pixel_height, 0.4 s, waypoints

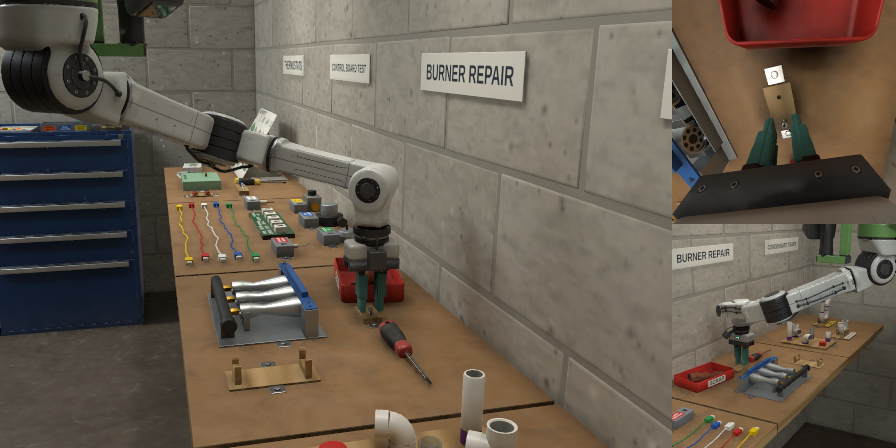R 68 447 1215, 0 100 0, 97 0 22, 23. Base. Camera 481, 0 23 97, 100 -1 0

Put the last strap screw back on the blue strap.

R369304031502500500477 B500500500
